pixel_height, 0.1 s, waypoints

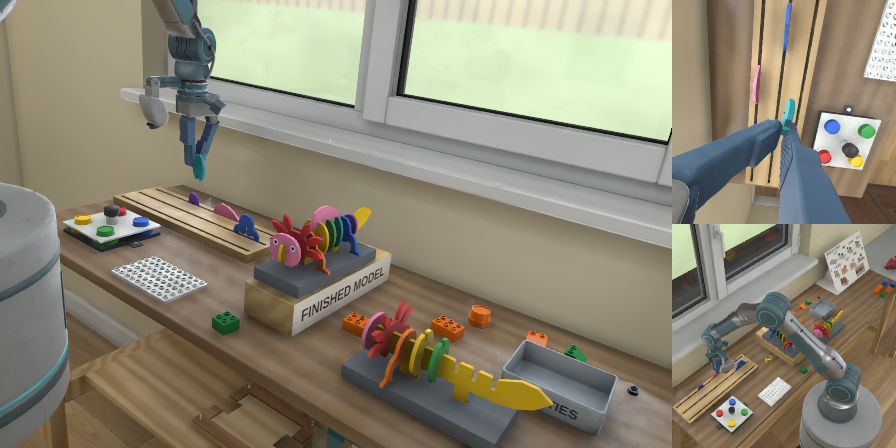R -293 322 1176, 0 100 1, -71 1 -70, 5. Base. Camera 481, 4 35 94, 100 -10 0

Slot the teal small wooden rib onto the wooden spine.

R198156174499507500495 B501500500
